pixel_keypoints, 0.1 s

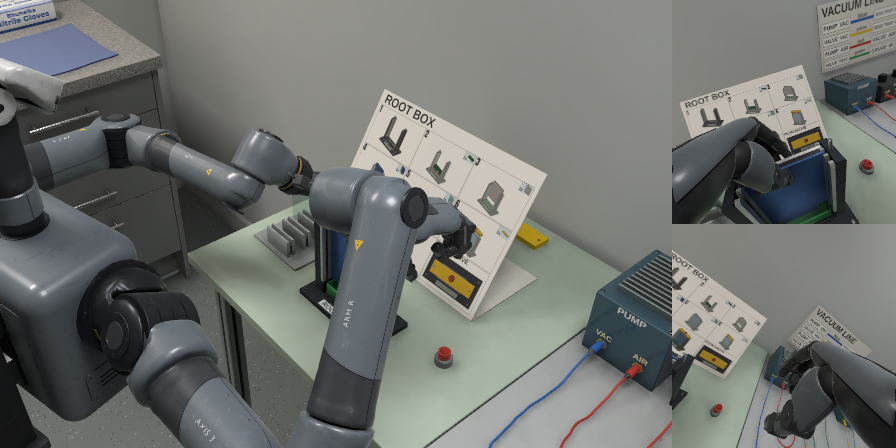R 131 47 979, 20 69 69, 83 -50 25, 54, tips 17 11 124, 27 81 125, 6 82 125, -13 40 66. L 31 14 1237, 32 87 37, -75 47 -47, 17, tips 16 -38 124, 26 -71 127, 6 -73 124, -13 -42 57. Base. Camera 943, 0 -80 -60

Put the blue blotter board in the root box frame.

R584455500572571500616528501t500500500i500500500m500500500r500500499 L495417500508519499525502501t501512499i500505498m500507500r500502510 B500500500
